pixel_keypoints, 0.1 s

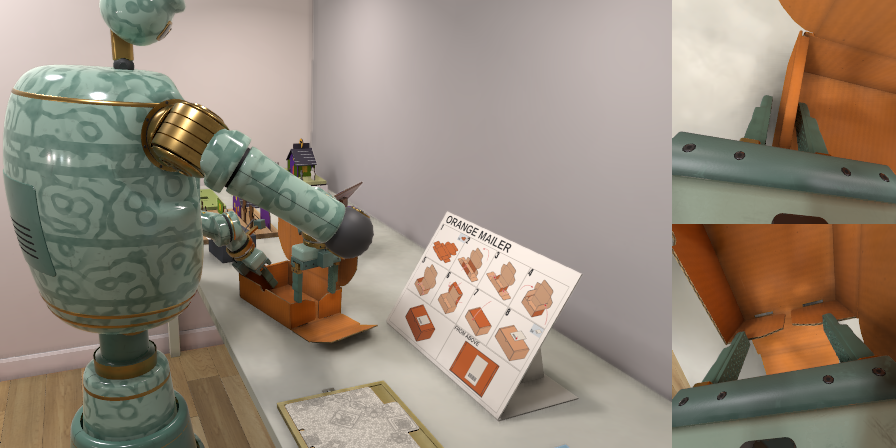R -49 160 1430, -4 95 29, 78 -15 61, 88. L -179 150 1620, 44 66 60, 63 24 -74, 28. Base. Camera 1456, 3 -95 -30

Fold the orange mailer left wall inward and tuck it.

R481534502459614500497599503 L408538500437584500427577500 B500500500
